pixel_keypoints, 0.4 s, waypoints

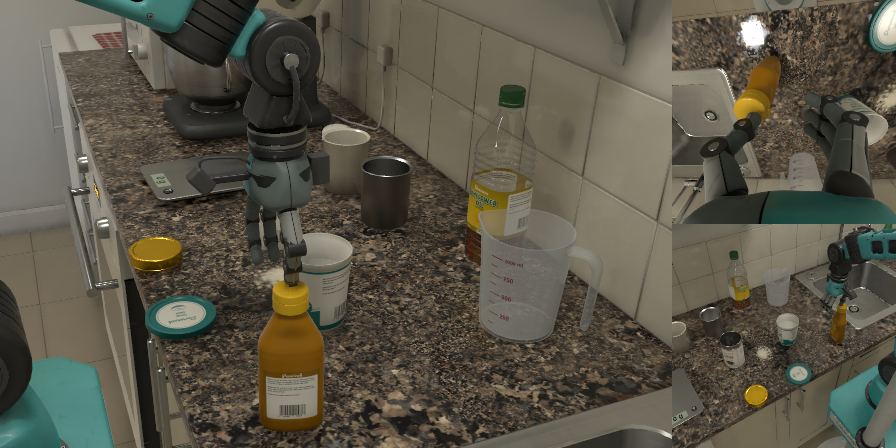R -58 40 861, 0 91 42, -37 -39 85, 45, tips 0 -32 120, 19 28 123, 0 28 123, -19 28 123. Camera 611, 2 -89 -45

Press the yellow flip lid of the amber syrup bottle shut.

R443393493456573492433524504t500494504i500510500m500510500r500510500
